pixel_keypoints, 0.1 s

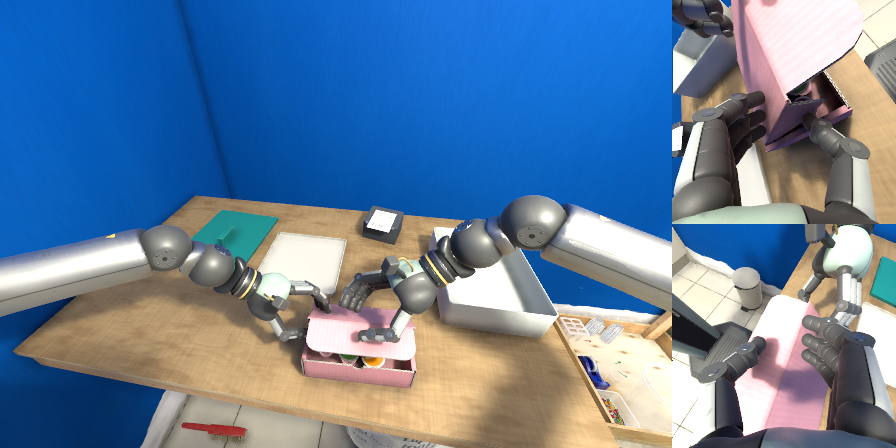R 43 169 487, -76 59 27, -30 -69 66, 41, tips 0 -30 145, 23 29 147, 0 29 147, -23 28 147. L -48 199 575, 74 54 40, -49 84 -23, 42, tips 0 31 145, 23 -29 147, 0 -29 147, -23 -29 147. Base. Camera 616, 0 -81 -59

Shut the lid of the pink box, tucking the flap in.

R576600487527674506514622502t500500500i500500500m500500500r500500500 L429602501470658502483622500t500498500i500506499m500500500r500500500 B500500500
